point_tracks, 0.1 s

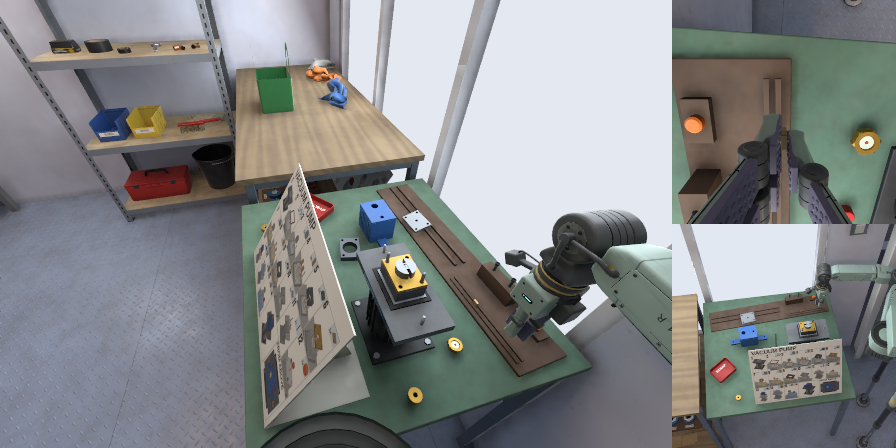R 344 198 530, 1 74 67, -95 22 -23, 4. Base. Head 0 42. Camera 586, 0 -74 -67
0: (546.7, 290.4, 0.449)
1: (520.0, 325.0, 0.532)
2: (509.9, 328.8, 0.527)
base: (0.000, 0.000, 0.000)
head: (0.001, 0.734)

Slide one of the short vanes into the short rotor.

0: (533.5, 269.1, 0.430)
1: (506.7, 308.9, 0.513)
2: (497.9, 311.9, 0.508)
